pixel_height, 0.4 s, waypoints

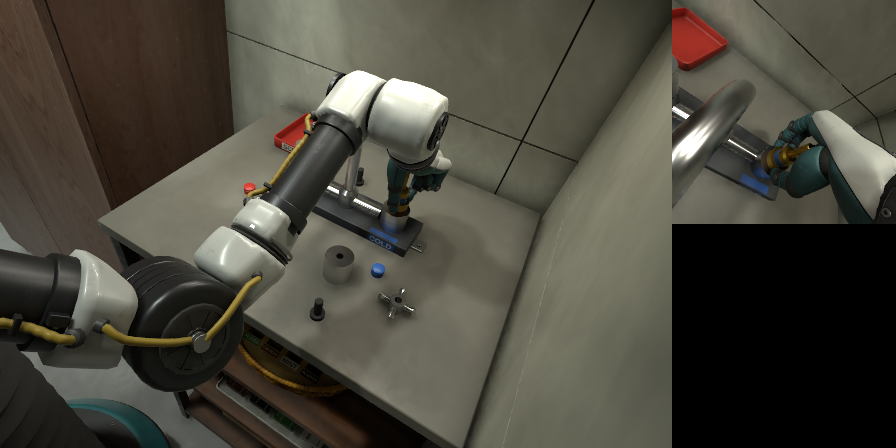R 150 419 495, 1 100 -1, 52 0 85, 25, tips 15 27 124, 25 67 126, 6 67 125, -10 41 58, -21 40 53. Base. Camera 500, 8 70 71, 99 -11 0

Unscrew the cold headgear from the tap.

R399198081501425501486t501510498i498493498m500495499r500501498l500500499 B500500500
